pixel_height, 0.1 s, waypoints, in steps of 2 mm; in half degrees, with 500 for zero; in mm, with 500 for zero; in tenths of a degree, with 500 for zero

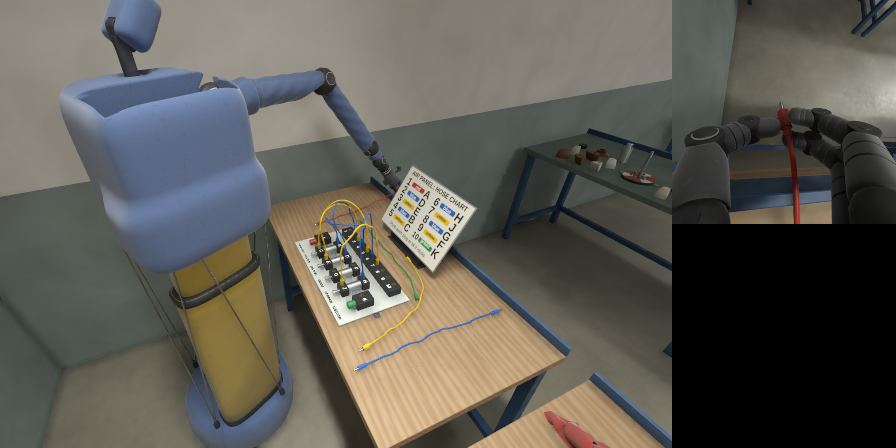R 363 981 1707, 55 83 4, 37 -20 -91, 4, tips 0 -15 159, 15 14 162, -15 8 159. Base. Camera 1847, -1 57 82, 100 2 0

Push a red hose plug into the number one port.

R402187455500502499496t500501499i500494498m500500500 B500500500
